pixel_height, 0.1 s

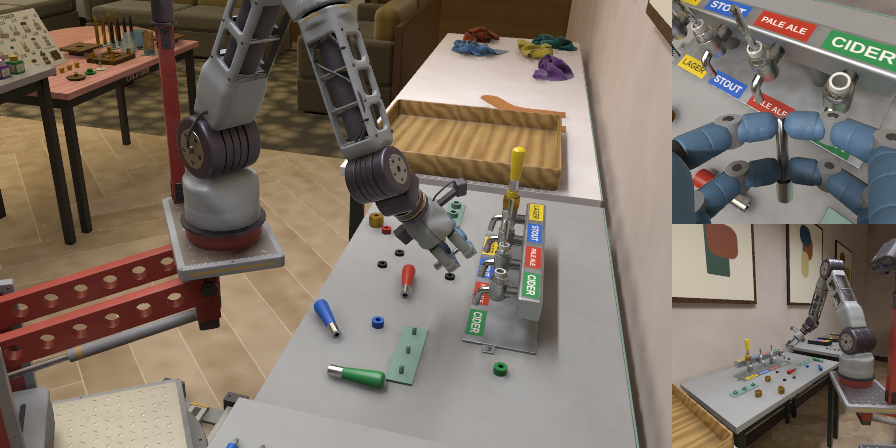R 228 561 1025, 63 70 34, 29 20 -94, 3, tips 18 -11 129, 18 8 130, -18 9 130, -18 -10 130. Base. Camera 700, 1 45 89, 100 -2 0

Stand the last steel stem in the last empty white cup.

R472244158511514466497t500501500i500498499m500497499r500503499 B500500500
